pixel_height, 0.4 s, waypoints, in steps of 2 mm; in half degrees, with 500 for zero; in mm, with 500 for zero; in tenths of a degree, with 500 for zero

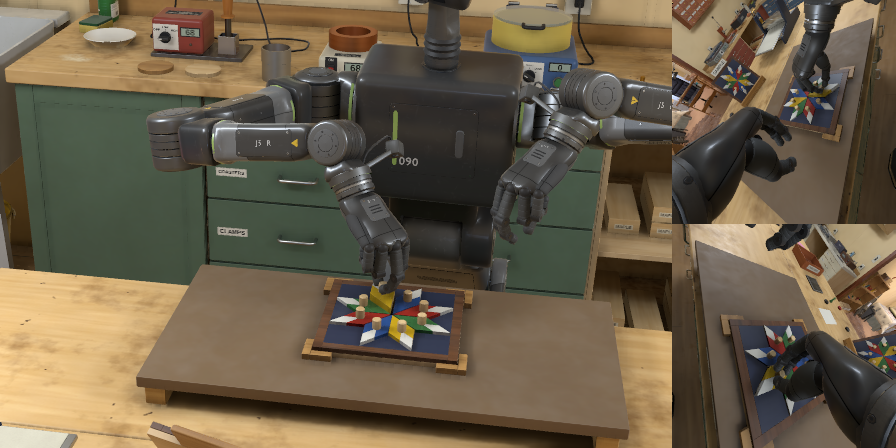R 89 776 1439, 0 100 0, 61 0 -79, 6, tips 16 35 124, 24 54 125, 6 57 125, -10 40 62, -22 40 56. L 284 680 1432, 0 100 0, 81 0 59, 25, tips 15 -27 124, 24 -67 125, 6 -67 125, -10 -40 66, -22 -39 59. Base. Camera 1730, 1 43 90, 100 -2 0

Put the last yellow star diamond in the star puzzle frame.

R384286475500500500494t500503499i499499500m500498499r500500500l500500500 Lt500500500i500499500m500500500r500500500l500500500 B500500500
